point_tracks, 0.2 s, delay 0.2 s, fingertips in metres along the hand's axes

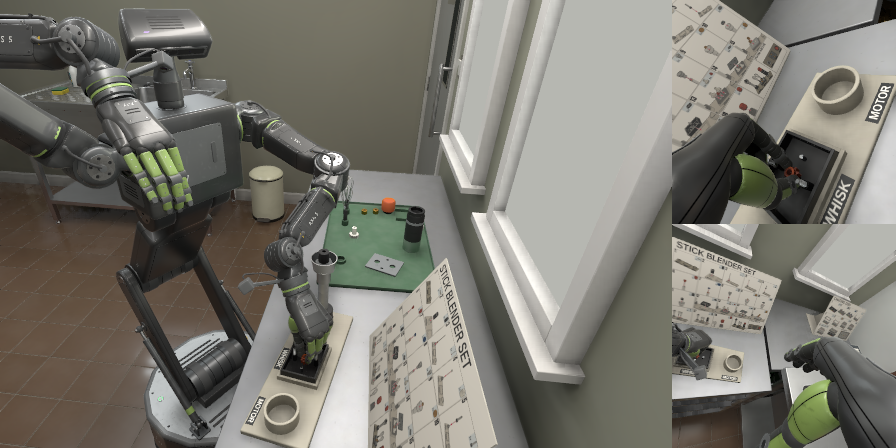R -273 -56 622, -3 86 51, 78 35 -53, 96, tips 15 -12 123, 21 106 124, 4 106 125, -13 107 122, -28 104 102. L -66 282 851, -5 88 47, -64 -39 66, 2, tips 16 -35 125, 16 -58 126, 7 -45 65, -10 -42 58, -22 -41 53. Base. Camera 721, 3 -86 -51
0: (145.5, 111.2, 0.561)
1: (142.6, 177.1, 0.653)
2: (182.6, 199.2, 0.592)
3 thumb: (0.015, -0.012, 0.123)
4 index: (0.021, 0.106, 0.124)
5 middle: (0.004, 0.106, 0.125)
6 ring: (-0.013, 0.107, 0.122)
7 little: (-0.028, 0.104, 0.102)
10: (305.3, 310.5, 0.795)
11: (301.3, 350.6, 0.858)
12: (307.2, 356.8, 0.844)
13 thumb: (0.016, -0.035, 0.125)
14 index: (0.016, -0.058, 0.126)
15 middle: (0.007, -0.045, 0.065)
16 ring: (-0.010, -0.042, 0.058)
17 little: (-0.022, -0.041, 0.053)
base: (0.000, 0.000, 0.000)

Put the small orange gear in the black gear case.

0: (145.8, 111.4, 0.561)
1: (142.7, 177.3, 0.653)
2: (182.7, 199.3, 0.592)
10: (305.5, 311.6, 0.797)
11: (301.7, 351.7, 0.860)
12: (307.2, 357.4, 0.847)
13 thumb: (0.017, -0.043, 0.123)
14 index: (0.017, -0.049, 0.123)
15 middle: (0.007, -0.045, 0.064)
16 ring: (-0.011, -0.042, 0.057)
17 little: (-0.021, -0.041, 0.053)
